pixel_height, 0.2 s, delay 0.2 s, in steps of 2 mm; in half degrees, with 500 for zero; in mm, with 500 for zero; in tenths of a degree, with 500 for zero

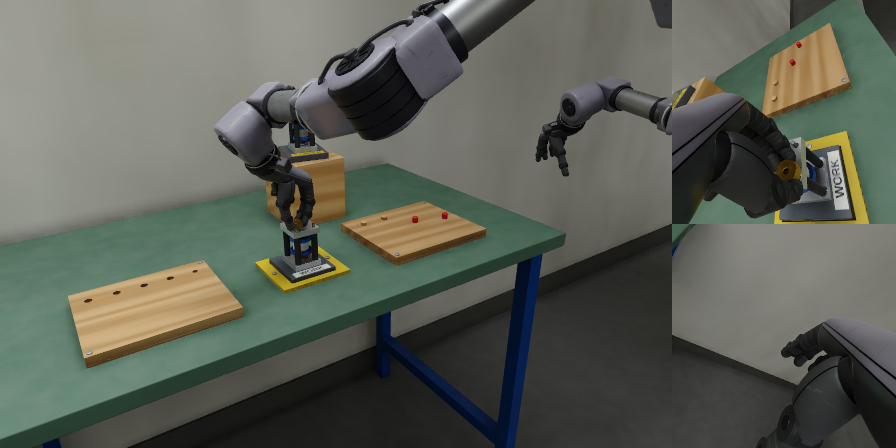R 570 420 1343, 20 97 11, -17 -7 98, 96, tips 15 -12 123, 26 105 124, 5 106 125, -16 106 122, -40 102 103. L -89 392 929, -1 100 0, -59 0 -81, 17, tips 16 -32 124, 22 -64 125, 5 -64 125, -12 -43 55, -28 -40 51. Base. Camera 1365, -1 40 92, 100 3 0

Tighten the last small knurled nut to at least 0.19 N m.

R552163473500500500500t500500500i500500500r500500500 L294220487500583499485t499485496i499508498m500508497r500500500l500500500
